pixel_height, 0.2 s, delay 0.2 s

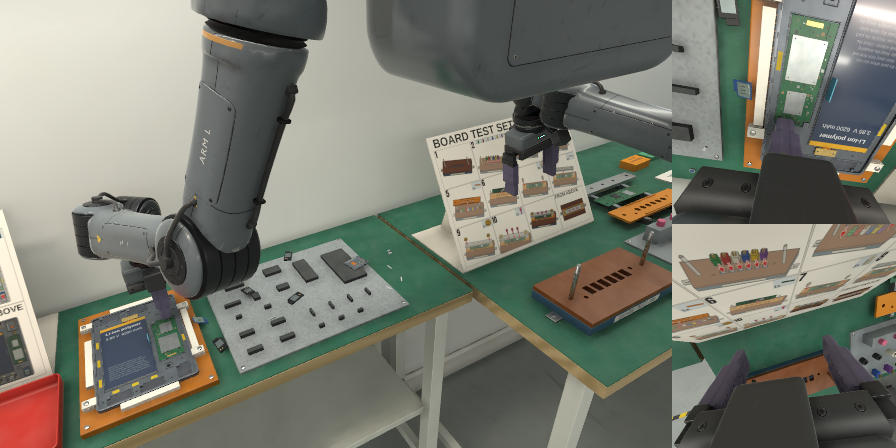R 393 413 881, 18 98 10, 89 -20 42, 94. L -366 560 679, 0 100 0, -89 0 -45, 0. Base. Camera 587, -3 49 87, 100 6 0

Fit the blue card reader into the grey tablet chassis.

R530177175 L167303041505481503530
